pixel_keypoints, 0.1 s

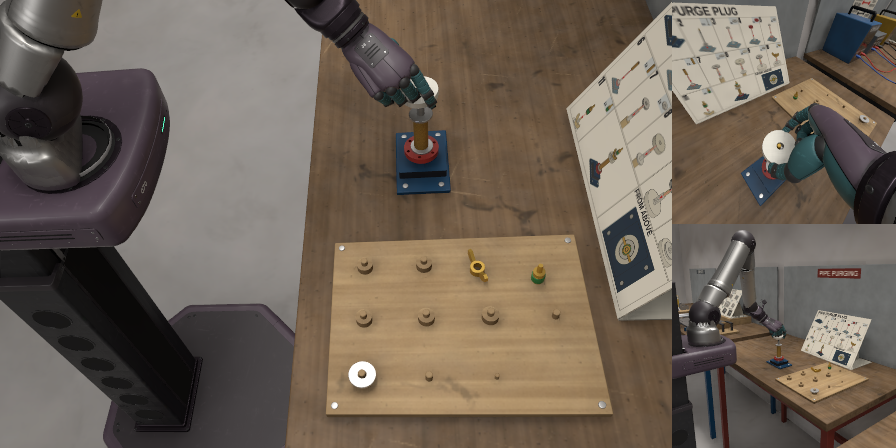R 126 -203 967, 51 32 80, 47 67 -57, 35, tips 15 11 124, 15 78 125, 7 45 63, -10 43 56, -22 42 51. Base. Camera 1689, -13 -59 -80

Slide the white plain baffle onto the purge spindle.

R546242505574294500588316509t501518498i502482497m500499501r500500500l501499500 B500500500
